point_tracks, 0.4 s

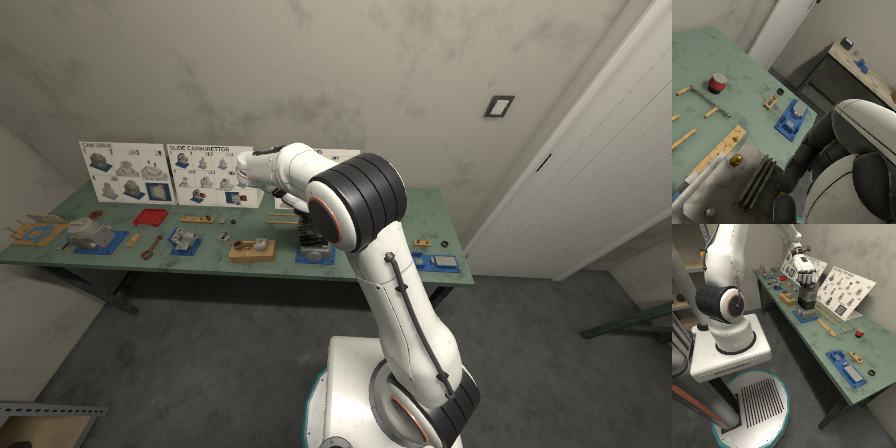R -64 -9 801, 8 64 76, 99 -10 -2, 0, tips 22 54 154, 26 78 157, 9 63 90, -14 58 81, -31 58 73. Base. Head 3 49. Camera 1634, 0 -65 -76
0: (311.8, 195.7, 0.710)
1: (314.4, 220.7, 0.802)
2: (319.9, 220.1, 0.801)
3: (0.022, 0.054, 0.154)
4: (0.026, 0.078, 0.157)
5: (0.009, 0.063, 0.090)
6: (-0.014, 0.058, 0.081)
7: (-0.031, 0.058, 0.073)
base: (0.000, 0.000, 0.000)
head: (0.053, 0.862)

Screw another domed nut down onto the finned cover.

0: (311.5, 196.6, 0.714)
1: (314.2, 221.4, 0.806)
2: (319.7, 220.9, 0.805)
3: (0.022, 0.053, 0.154)
4: (0.026, 0.079, 0.156)
5: (0.009, 0.062, 0.091)
6: (-0.014, 0.059, 0.082)
7: (-0.030, 0.058, 0.073)
